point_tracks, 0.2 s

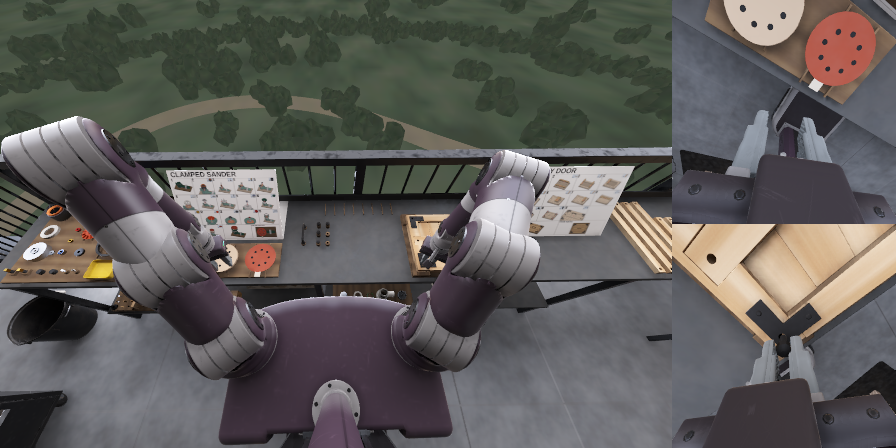R 345 139 846, 2 53 85, 87 41 -27, 15. L -367 128 722, 0 54 84, 93 -31 19, 34. Base. Camera 870, 0 -53 -85
0: (438.2, 245.4, 0.744)
1: (421.7, 257.6, 0.850)
2: (430.9, 261.8, 0.841)
10: (202.5, 245.8, 0.621)
11: (229.7, 259.8, 0.727)
12: (212.4, 265.5, 0.717)
base: (0.000, 0.000, 0.000)

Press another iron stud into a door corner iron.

0: (436.3, 246.3, 0.749)
1: (422.3, 259.2, 0.853)
2: (427.5, 261.5, 0.848)
10: (202.3, 245.9, 0.621)
11: (229.7, 259.9, 0.727)
12: (212.4, 265.6, 0.717)
